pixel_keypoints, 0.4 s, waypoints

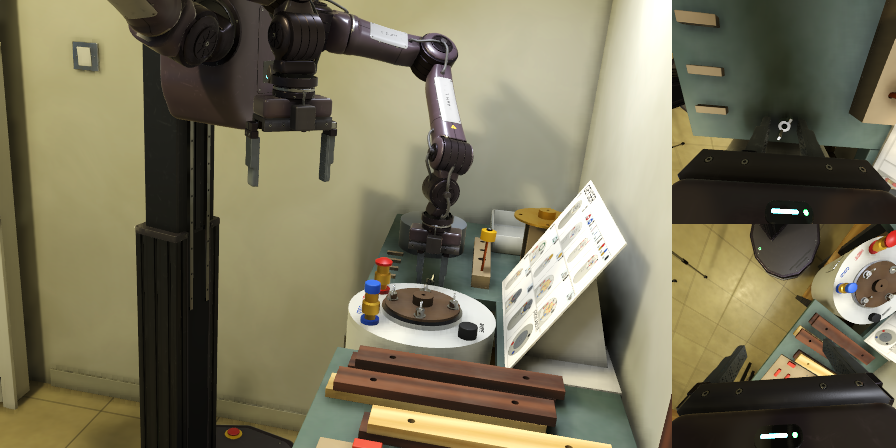R -71 -75 1076, -7 95 31, 88 -9 47, 110. L 211 124 1562, -6 95 32, 98 12 -18, 38. Base. Camera 1430, 6 -95 -31

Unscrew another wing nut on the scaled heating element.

R457310500 L600476487608556488581551487 B500500500
